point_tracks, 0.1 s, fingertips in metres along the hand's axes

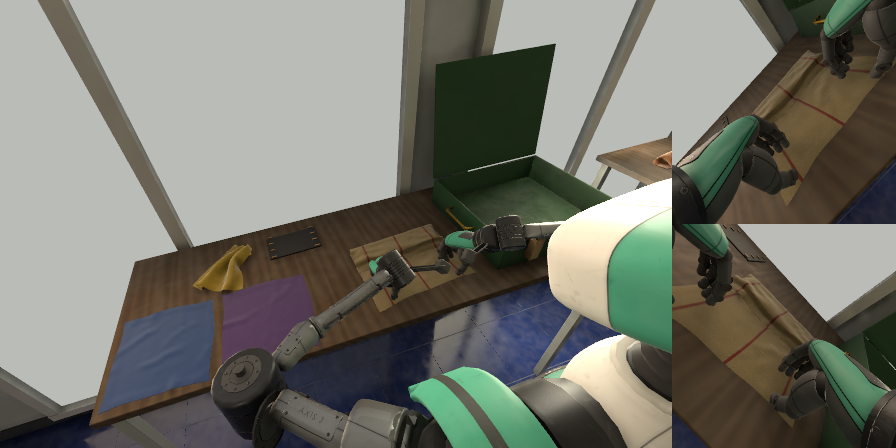R 321 115 876, 6 74 66, -53 -54 65, 35, tips 15 22 124, 21 72 126, 4 72 125, -13 73 121, -28 75 110. L 148 168 830, 9 76 65, 3 65 -76, 35, tips 15 -22 125, 21 -72 126, 4 -72 126, -13 -72 122, -28 -75 109. Base. Camera 700, -8 -77 -63
0: (459.3, 232.9, 0.796)
1: (458.3, 270.5, 0.858)
2: (443.1, 258.2, 0.893)
3 thumb: (0.015, 0.022, 0.124)
4 index: (0.021, 0.072, 0.126)
5 middle: (0.004, 0.072, 0.125)
6 ring: (-0.013, 0.073, 0.121)
7 little: (-0.028, 0.075, 0.110)
10: (392.3, 255.3, 0.753)
11: (392.8, 295.2, 0.810)
12: (389.3, 278.5, 0.851)
13 thumb: (0.015, -0.022, 0.125)
14 index: (0.021, -0.072, 0.126)
15 middle: (0.004, -0.072, 0.126)
16 ring: (-0.013, -0.072, 0.122)
17 little: (-0.028, -0.075, 0.109)
base: (0.000, 0.000, 0.000)

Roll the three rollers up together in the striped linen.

0: (458.7, 233.7, 0.799)
1: (457.8, 271.1, 0.861)
2: (442.6, 258.7, 0.897)
10: (392.2, 256.2, 0.755)
11: (392.7, 295.9, 0.812)
12: (389.2, 279.3, 0.854)
17 little: (-0.028, -0.074, 0.109)
